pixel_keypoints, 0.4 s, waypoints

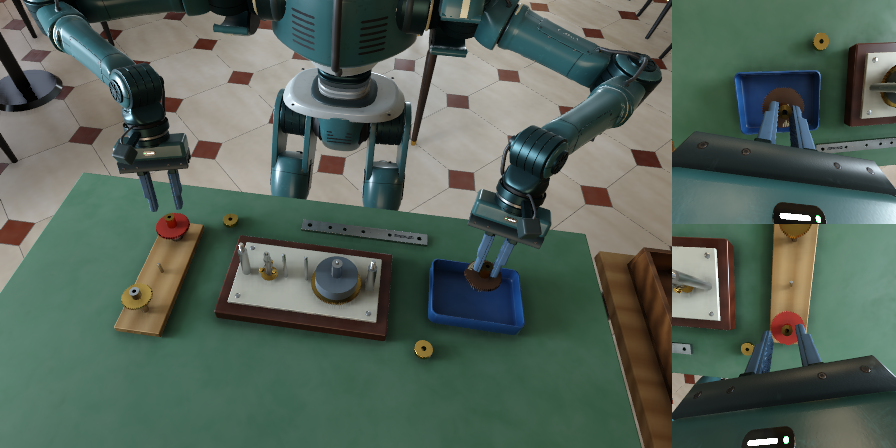R -306 -39 818, 2 84 54, -99 10 -12, 32. L 252 69 755, -16 82 56, -92 -33 23, 17. Base. Camera 1586, 3 -63 -78

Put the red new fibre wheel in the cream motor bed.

R319394535347482531318486531 L667495545637577539648583544 B500500500
